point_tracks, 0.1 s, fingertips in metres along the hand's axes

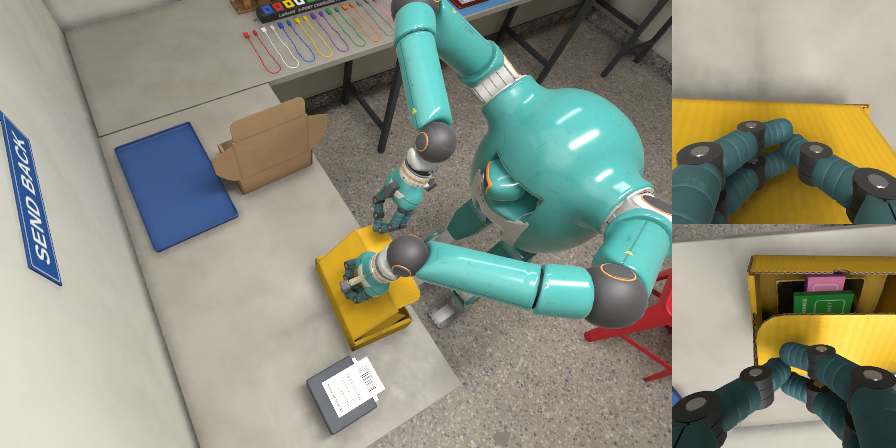R 98 -1 846, -34 61 71, 47 77 -44, 0, tips 0 -4 145, 12 5 146, -12 4 146. L 30 138 853, -40 36 84, -36 -91 21, 0, tips 0 6 145, 12 -2 146, -12 -2 145. Base. Camera 956, 5 -48 -88
0: (404.7, 185.5, 0.760)
1: (376.9, 219.0, 0.850)
2: (381.6, 225.9, 0.841)
3 thumb: (0.000, -0.004, 0.145)
4 index: (0.012, 0.005, 0.146)
5 middle: (-0.012, 0.004, 0.146)
10: (374.3, 271.2, 0.752)
11: (346.7, 280.5, 0.855)
12: (350.0, 288.9, 0.851)
13 thumb: (0.000, 0.006, 0.145)
14 index: (0.012, -0.002, 0.146)
15 middle: (-0.012, -0.002, 0.145)
base: (0.000, 0.000, 0.000)

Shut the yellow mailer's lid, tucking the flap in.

0: (415.8, 208.7, 0.747)
1: (389.9, 239.8, 0.841)
2: (394.8, 247.0, 0.833)
3 thumb: (0.000, -0.002, 0.144)
4 index: (0.012, 0.003, 0.146)
5 middle: (-0.012, 0.002, 0.145)
10: (374.4, 271.3, 0.752)
11: (346.8, 280.6, 0.856)
12: (350.1, 289.0, 0.851)
13 thumb: (0.000, 0.006, 0.144)
15 middle: (-0.012, -0.002, 0.146)
